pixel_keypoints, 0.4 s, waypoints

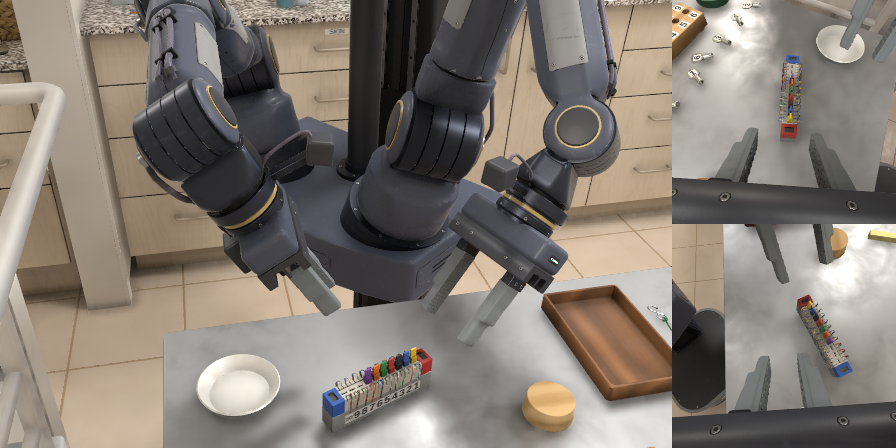R -13 69 707, 52 67 54, 18 53 -83, 26. L 120 96 714, -56 82 12, -52 -47 71, 50. Camera 557, 1 -84 -55

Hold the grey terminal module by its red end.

R426502488487596493496639493 L682496500593609500636665500
